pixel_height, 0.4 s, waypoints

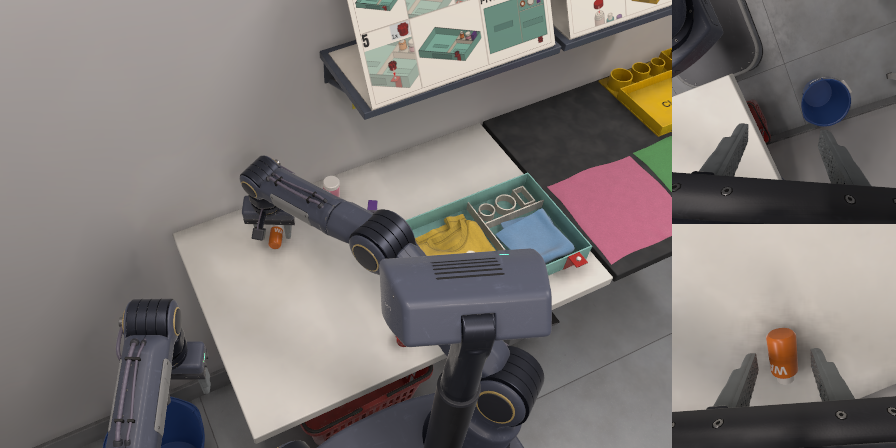R -170 1239 948, 1 99 13, -100 1 6, 52. L -293 1102 510, 0 100 0, -100 0 0, 70. Base. Camera 1274, -2 79 62, 100 2 0

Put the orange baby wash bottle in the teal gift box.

R274236017500500501496 L182385172500500500500 B500500500
